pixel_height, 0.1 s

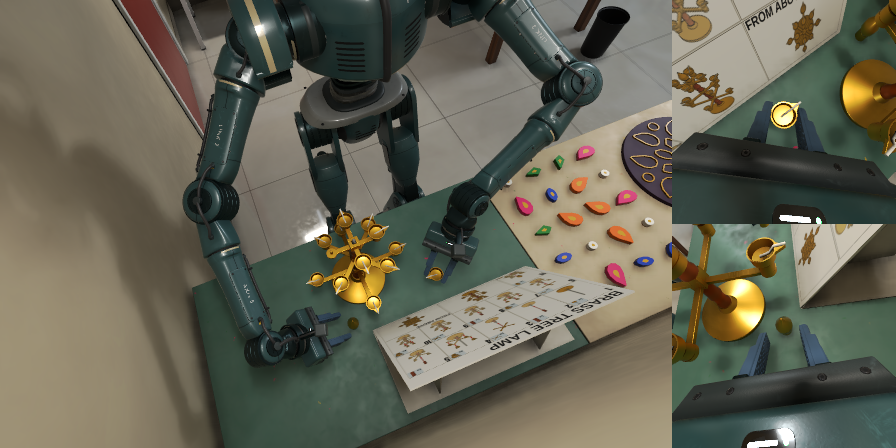R -70 853 160, 63 71 32, 45 0 -89, 43. L 163 855 282, -26 84 -48, -88 0 47, 32. Base. Camera 913, -8 89 45, 100 9 0

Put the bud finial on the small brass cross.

R339326060 L431266110500500500468
